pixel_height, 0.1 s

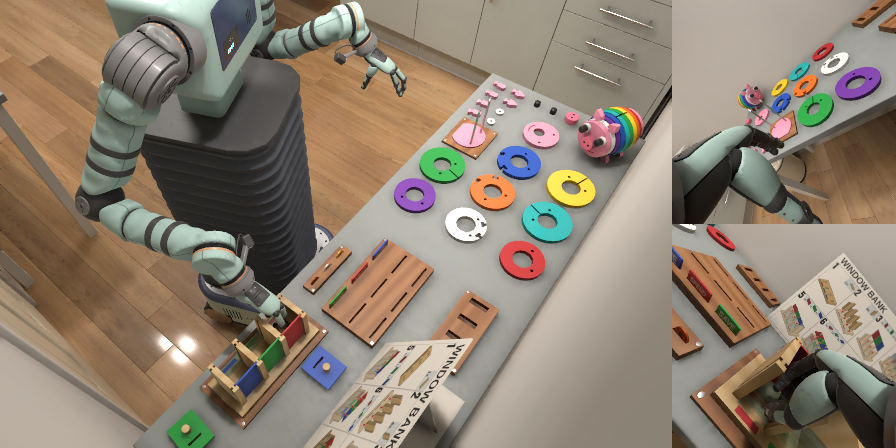R -156 953 429, 2 100 -2, 81 -3 -58, 15, tips 13 25 105, 18 53 105, 3 53 106. L 98 884 1043, 0 100 0, -96 0 28, 81, tips 13 10 103, 18 -89 104, 3 -90 105. Base. Camera 1023, -2 82 57, 100 3 0

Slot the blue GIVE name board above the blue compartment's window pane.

R272316076500500500502t500499500i500501500m500501500 L381088139 B500500500
